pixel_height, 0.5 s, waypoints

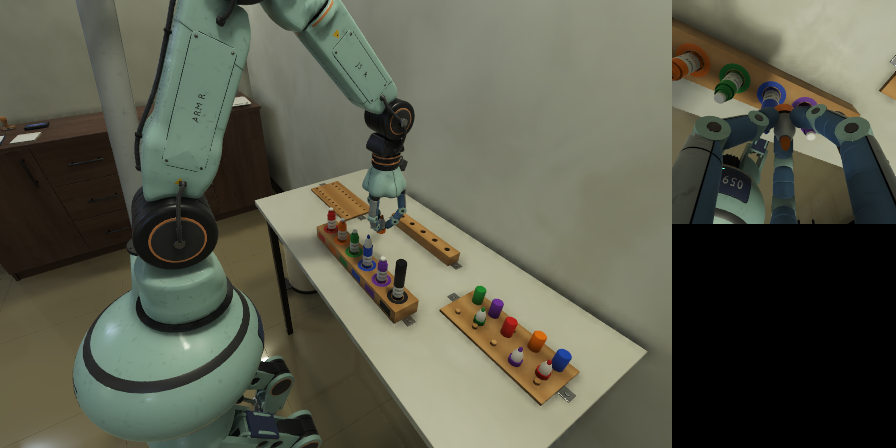R 99 444 630, 0 100 0, 44 0 -90, 13, tips 0 -13 146, 12 7 146, -14 7 146. Base. Camera 609, -1 58 82, 100 2 0

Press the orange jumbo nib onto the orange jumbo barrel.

R346207154501500501487t500512494i483490490m516491491 B500500500
